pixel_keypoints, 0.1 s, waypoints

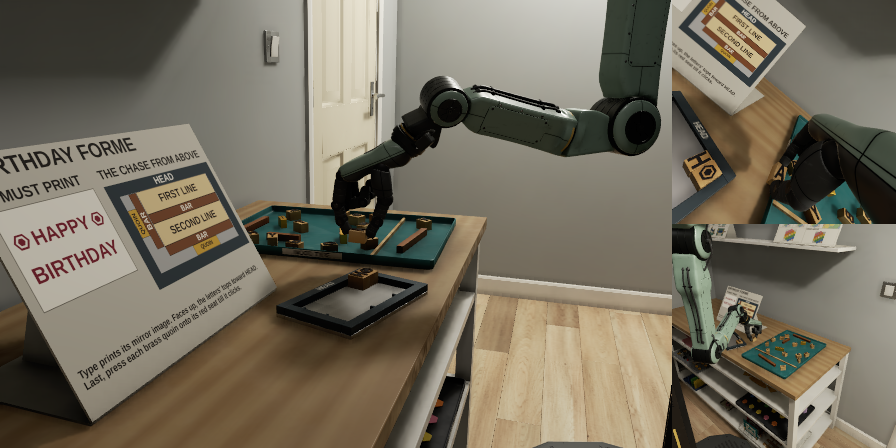R 41 5 1091, -7 96 27, -96 -14 25, 12, tips 19 34 149, 20 78 150, 9 53 77, -13 50 69. Base. Camera 349, 0 -97 -24

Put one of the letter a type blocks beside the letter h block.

R526414434523519438513515438t500511497i501490497m500500499r500500499
